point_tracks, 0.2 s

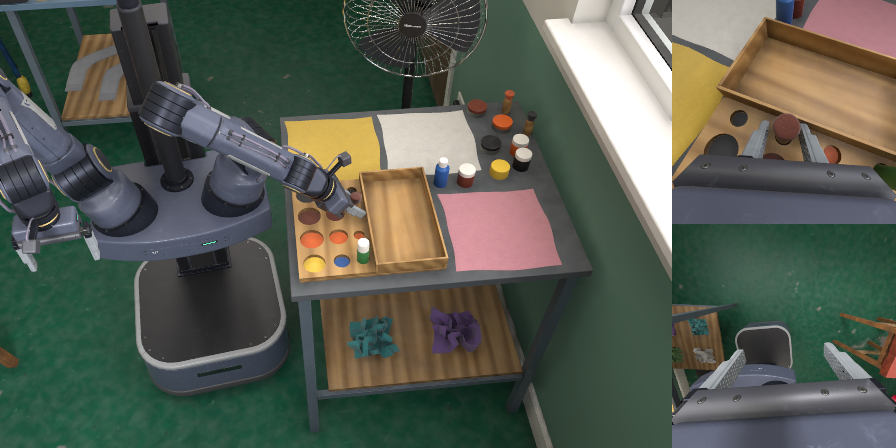R -538 68 1294, 1 65 76, -97 18 -14, 110. L 49 -44 1617, 60 30 74, 39 70 -60, 42. Base. Camera 1238, -1 -65 -76
0: (42.1, 217.7, 1.202)
1: (97.0, 251.4, 1.303)
2: (29.2, 263.6, 1.284)
10: (325.2, 188.5, 1.528)
11: (359.8, 213.7, 1.598)
12: (349.6, 196.7, 1.635)
base: (0.000, 0.000, 0.000)

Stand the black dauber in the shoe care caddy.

0: (42.2, 217.7, 1.202)
1: (97.0, 251.5, 1.303)
2: (29.2, 263.6, 1.284)
10: (325.1, 186.3, 1.520)
11: (359.9, 211.8, 1.591)
12: (349.6, 194.6, 1.628)
